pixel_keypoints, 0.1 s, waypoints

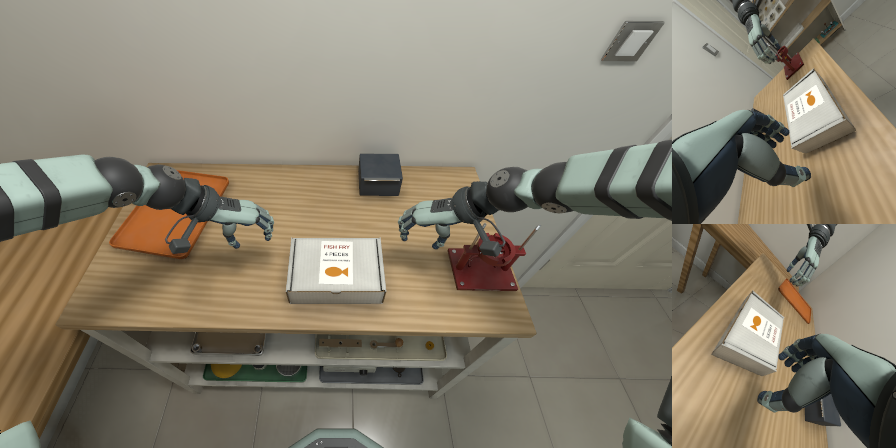R 172 32 646, -4 61 79, -93 -31 19, 50, tips 13 8 104, 18 70 105, 3 70 105, -11 71 102. L -172 31 648, 5 61 79, -94 29 -17, 50, tips 13 -8 105, 18 -71 105, 4 -71 105, -11 -71 102. Base. Head 0 52. Camera 701, 0 -62 -79

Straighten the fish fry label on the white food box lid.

done
